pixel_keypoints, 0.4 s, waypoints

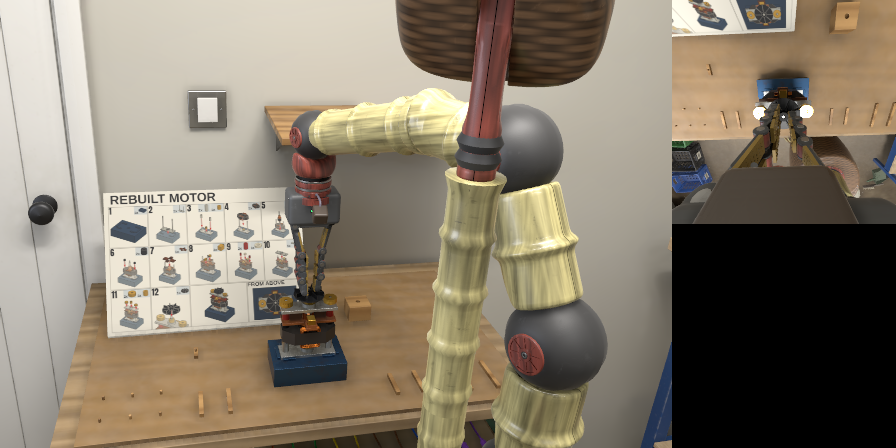R -48 105 1187, -5 92 39, 97 -5 23, 13. Base. Camera 766, 5 -92 -39

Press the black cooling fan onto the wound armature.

R475508505466597506480596504 B500500500
